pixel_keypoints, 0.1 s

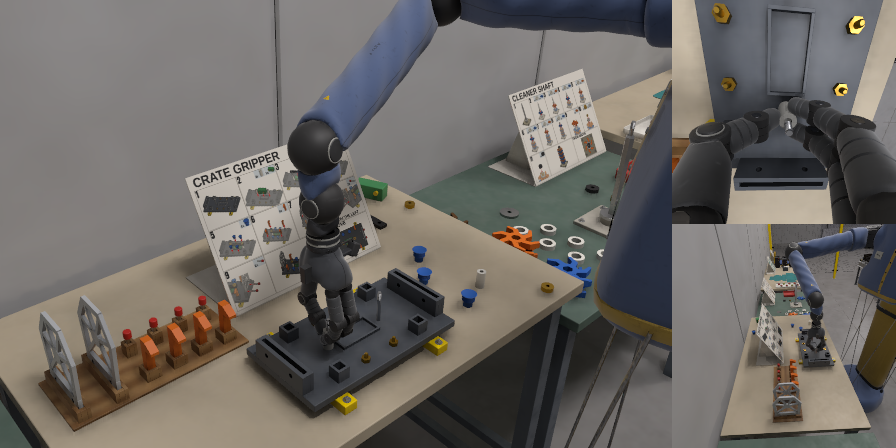R -17 194 1339, 3 88 47, 66 33 -67, 5, tips 0 -14 175, 15 13 177, -15 13 177. Base. Camera 919, 1 -86 -50

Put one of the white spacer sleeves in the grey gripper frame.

R488575502486653500493660503t500511495i500490496m500491496
